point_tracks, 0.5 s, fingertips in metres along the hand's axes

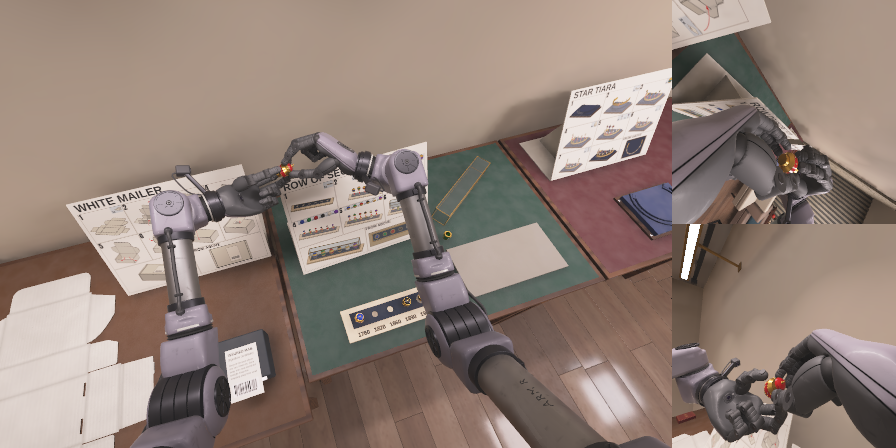R -94 -121 646, -90 34 26, -41 -86 -30, 11, tips 15 33 124, 22 61 125, 5 57 124, -12 43 56, -28 40 51. L -120 -110 651, 88 -42 -21, -21 4 -98, 33, tips 15 -23 124, 23 -71 125, 5 -71 126, -11 -40 66, -27 -38 59. Base. Head -17 60. Camera 877, 0 -50 -87
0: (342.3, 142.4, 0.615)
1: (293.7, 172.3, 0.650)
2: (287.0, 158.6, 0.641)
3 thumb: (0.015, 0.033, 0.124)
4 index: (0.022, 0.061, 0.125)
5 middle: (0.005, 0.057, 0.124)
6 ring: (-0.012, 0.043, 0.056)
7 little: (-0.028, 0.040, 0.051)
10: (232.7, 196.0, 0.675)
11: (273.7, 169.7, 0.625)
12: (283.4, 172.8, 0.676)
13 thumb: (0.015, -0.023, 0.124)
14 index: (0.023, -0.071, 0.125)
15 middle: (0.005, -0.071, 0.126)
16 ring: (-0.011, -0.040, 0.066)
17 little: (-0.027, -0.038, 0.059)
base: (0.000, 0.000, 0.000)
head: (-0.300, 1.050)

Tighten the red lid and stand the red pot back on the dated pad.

0: (342.9, 142.2, 0.620)
1: (293.2, 168.6, 0.654)
2: (288.4, 161.8, 0.640)
3 thumb: (0.017, 0.046, 0.121)
4 index: (0.021, 0.051, 0.122)
5 middle: (0.005, 0.055, 0.123)
6 ring: (-0.012, 0.042, 0.056)
10: (232.4, 194.5, 0.677)
11: (270.2, 162.8, 0.623)
12: (286.3, 177.8, 0.680)
13 thumb: (0.015, -0.016, 0.124)
14 index: (0.024, -0.077, 0.125)
15 middle: (0.005, -0.078, 0.126)
17 little: (-0.028, -0.038, 0.059)
